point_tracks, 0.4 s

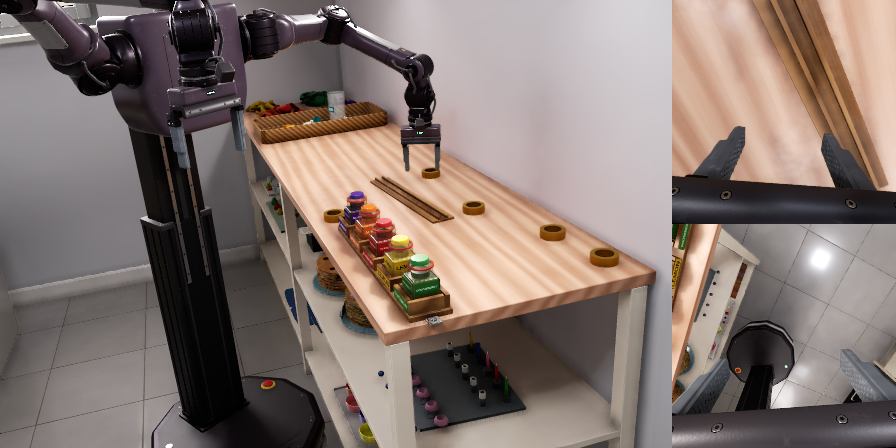R -217 -127 1146, 10 93 36, -70 32 -64, 110. L 253 -168 1897, 9 93 36, -97 0 23, 76. Base. Camera 639, -10 -93 -36
0: (200.4, 83.0, 1.102)
1: (241.2, 142.3, 1.187)
2: (180.7, 160.8, 1.104)
10: (419.5, 125.2, 1.853)
11: (404.9, 165.9, 1.908)
12: (437.8, 165.1, 1.885)
base: (0.000, 0.000, 0.000)

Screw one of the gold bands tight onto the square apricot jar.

0: (200.3, 83.3, 1.102)
1: (241.1, 142.5, 1.187)
2: (180.6, 161.1, 1.104)
10: (425.4, 122.4, 1.944)
11: (411.3, 161.8, 1.994)
12: (442.8, 160.0, 1.981)
